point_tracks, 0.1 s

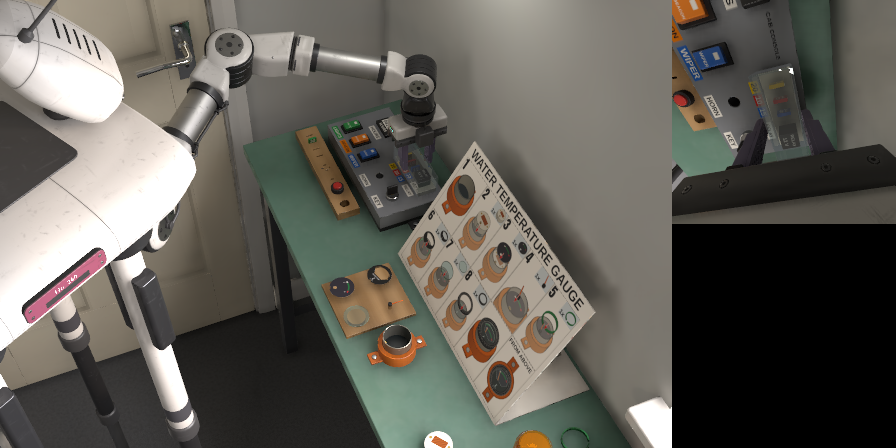R 167 -134 1986, 3 66 75, 93 -29 22, 45. Base. Camera 1514, -3 -65 -76
0: (416.8, 115.7, 1.896)
1: (400.8, 163.1, 1.979)
2: (429.2, 154.4, 1.993)
base: (0.000, 0.000, 0.000)

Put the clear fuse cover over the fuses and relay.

0: (416.7, 118.0, 1.901)
1: (402.9, 164.5, 1.985)
2: (426.9, 157.2, 1.996)
